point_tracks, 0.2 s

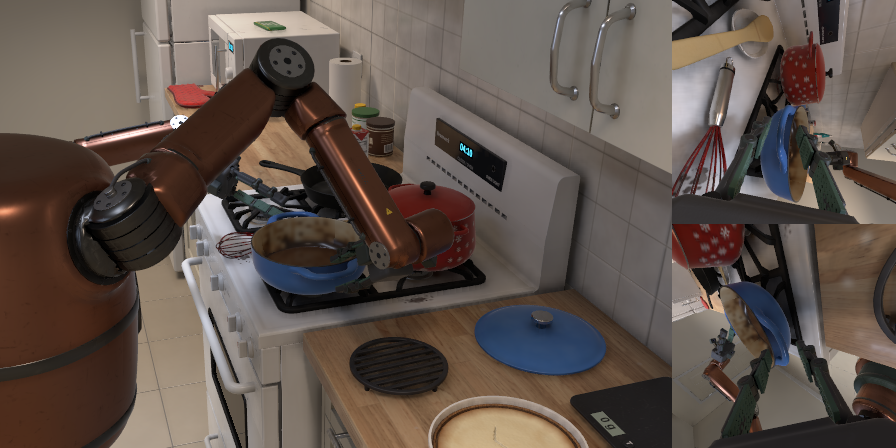R 15 92 1558, -50 28 82, 18 96 -21, 46. L -137 -41 1866, 86 48 -18, 17 -60 -78, 46. Camera 1758, 1 -91 -41
0: (376.5, 255.8, 1.460)
1: (339.5, 254.5, 1.565)
2: (345.8, 287.8, 1.551)
10: (231.4, 180.4, 1.888)
11: (276.8, 196.0, 1.841)
12: (273.6, 213.6, 1.892)

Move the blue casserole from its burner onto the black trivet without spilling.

0: (368.4, 259.4, 1.480)
1: (332.5, 257.9, 1.586)
2: (338.6, 290.8, 1.572)
10: (242.5, 186.4, 1.882)
11: (288.4, 202.2, 1.835)
12: (284.8, 219.7, 1.887)
